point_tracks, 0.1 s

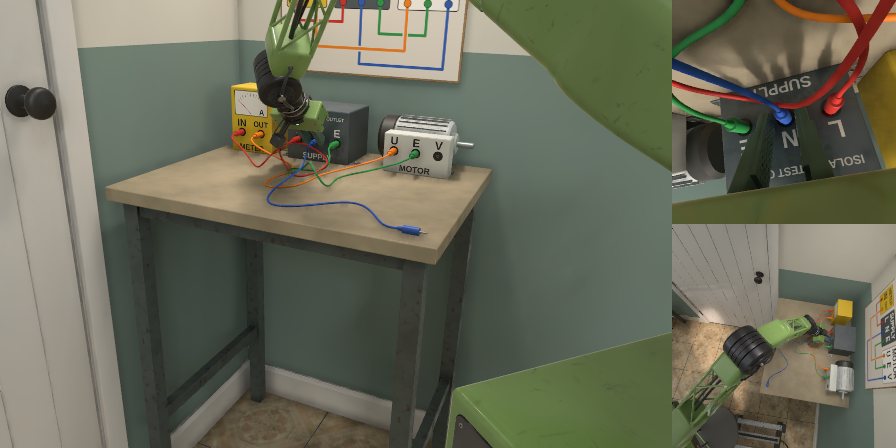R -48 -193 1311, 28 39 88, -92 -17 36, 24. Base. Camera 336, 3 -93 -35
0: (297.1, 112.0, 1.206)
1: (322.9, 142.0, 1.303)
2: (305.9, 139.8, 1.319)
base: (0.000, 0.000, 0.000)

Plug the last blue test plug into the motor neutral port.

0: (296.8, 110.2, 1.203)
1: (322.7, 140.4, 1.300)
2: (305.6, 138.2, 1.316)
